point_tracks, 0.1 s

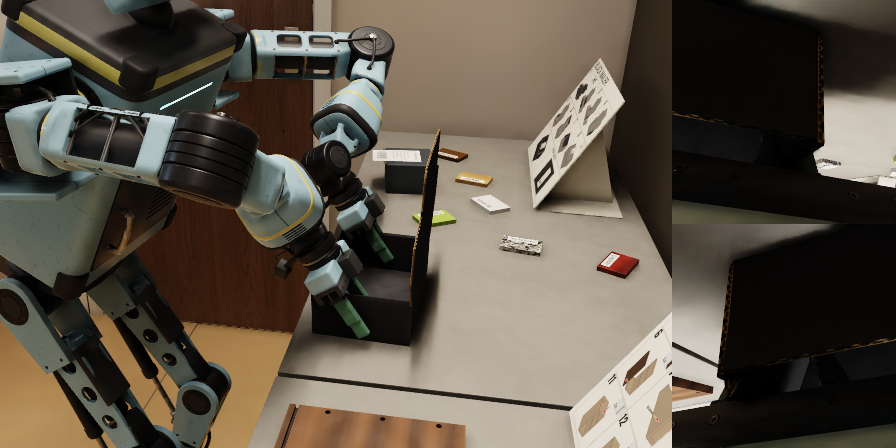R 46 153 1172, 54 81 25, 22 -42 88, 52. L 96 56 1374, 55 80 24, 22 -42 88, 9. Base. Camera 669, 1 -90 -43
0: (323.0, 259.0, 1.142)
1: (359.1, 330.4, 1.140)
2: (367.4, 306.5, 1.203)
10: (351.3, 201.2, 1.345)
11: (387.0, 249.1, 1.387)
12: (384.5, 256.0, 1.361)
base: (0.000, 0.000, 0.000)

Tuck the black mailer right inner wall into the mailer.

0: (322.7, 267.9, 1.148)
1: (358.7, 338.9, 1.145)
2: (367.1, 314.8, 1.209)
10: (351.9, 201.4, 1.345)
11: (387.1, 249.8, 1.386)
12: (384.8, 256.1, 1.362)
